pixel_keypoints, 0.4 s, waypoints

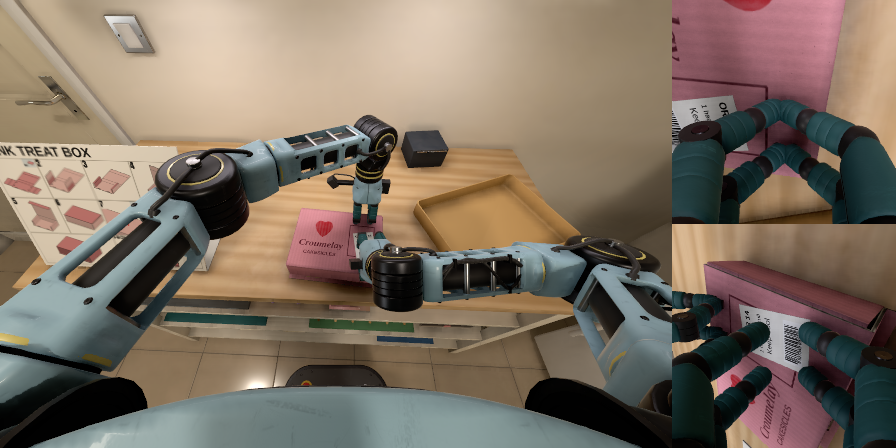R 74 67 538, -4 -4 100, 4 100 4, 19, tips 19 -17 131, 19 18 131, -19 18 131, -19 -17 131. L 70 -14 609, -1 68 73, 8 -73 68, 0, tips 18 2 129, 19 -7 130, -19 -3 130, -19 6 129. Base. Head 0 54. Camera 557, 0 -58 -81

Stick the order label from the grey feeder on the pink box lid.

R540557511530526508530555509t500500500i500501500m500499500r500499500 L531437514526490510526498510t500478486i500533475m500534474r500468477 B500500500
